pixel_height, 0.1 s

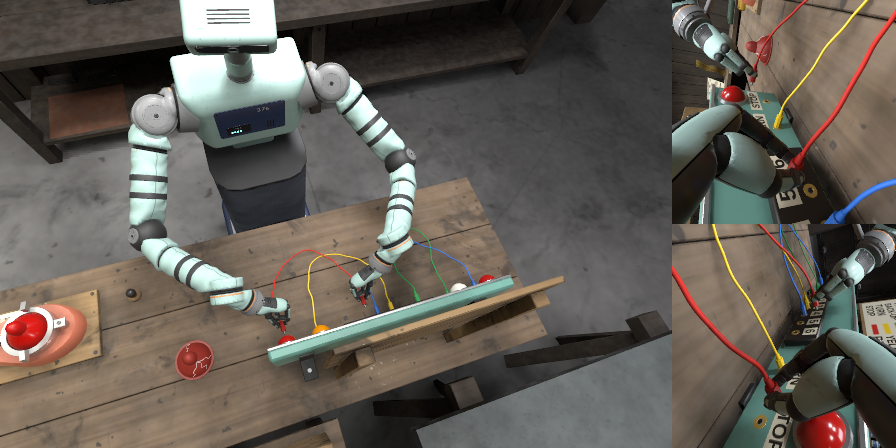R -68 1032 180, 16 87 -47, 96 -3 28, 0, tips 11 30 104, 14 50 106, 6 37 53. L 151 1032 254, 16 87 -47, 93 3 37, 1, tips 11 -29 105, 13 -48 106, 6 -37 53. Base. Camera 1128, 7 91 42, 100 -8 0

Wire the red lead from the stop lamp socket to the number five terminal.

R282325087499495499499t502511496i501489496m500500500 L361299088499505500499t502487496i502513495m500500500 B500500500
